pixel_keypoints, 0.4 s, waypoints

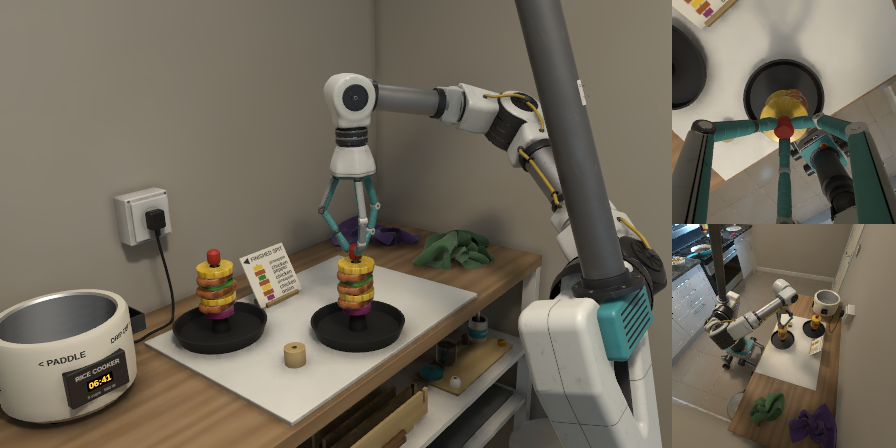R 37 47 1159, 4 95 31, 96 5 -28, 18, tips 0 -15 196, 13 8 197, -13 8 198. Base. Camera 1411, -4 -95 -31

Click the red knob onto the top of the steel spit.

R516444498505533500532535497t500525490i467481483m533480483 B500500500
